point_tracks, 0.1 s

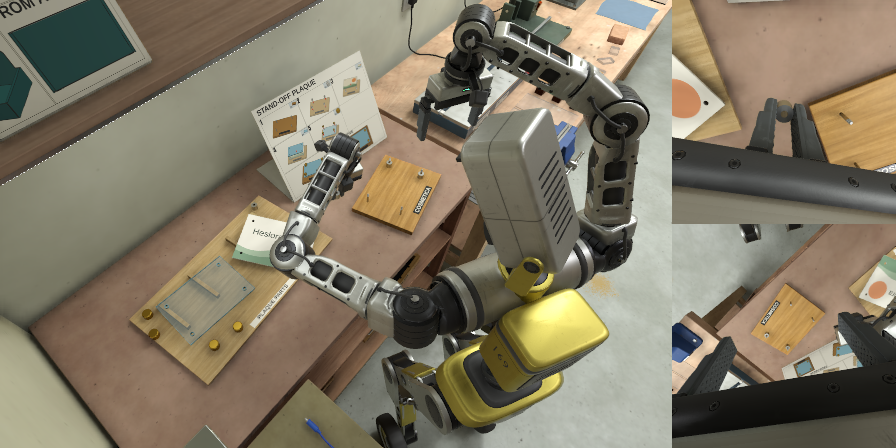R 229 -201 878, 0 58 81, -93 30 -21, 110. L 3 -86 1207, -8 46 89, 88 -37 28, 17. Base. Camera 1030, 0 -58 -81
0: (460.5, 74.5, 0.780)
1: (473.9, 117.3, 0.892)
2: (418.5, 133.2, 0.864)
10: (340.0, 168.3, 1.101)
11: (341.7, 190.1, 1.212)
12: (330.1, 194.8, 1.202)
base: (0.000, 0.000, 0.000)

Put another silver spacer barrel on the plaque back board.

10: (358.2, 163.4, 1.111)
11: (359.2, 185.5, 1.223)
12: (347.7, 189.1, 1.215)
